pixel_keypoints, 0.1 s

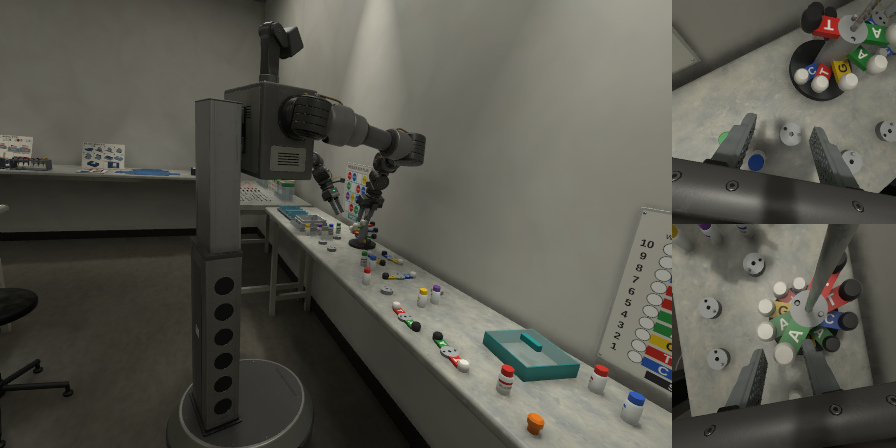R 127 -25 1511, -26 79 56, 89 -3 45, 39. L 17 -64 1675, 44 90 3, -34 20 -92, 58. Base. Camera 467, 9 -97 -24

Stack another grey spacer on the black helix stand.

R538453486523487487535486487 L492448500
